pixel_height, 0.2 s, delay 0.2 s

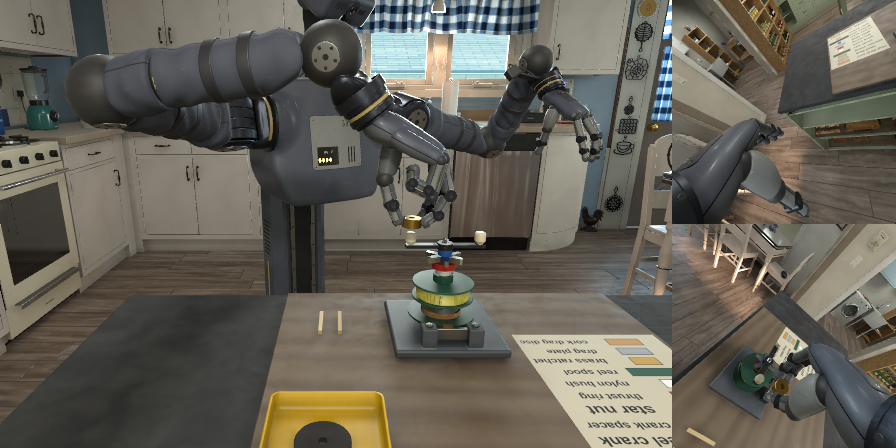R 97 155 569, 0 100 0, 100 0 5, 18, tips 15 30 124, 24 62 125, 6 64 125, -10 41 57, -21 41 52. L 498 132 1004, 0 100 0, -51 0 86, 96, tips 15 12 123, 21 -106 124, 4 -106 125, -13 -107 122, -28 -104 102. Base. Camera 344, 0 28 96, 100 0 0

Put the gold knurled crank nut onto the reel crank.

R444218176500426499485t501514496i499493498m500493497r500501499l500501499 L561152211 B500500500
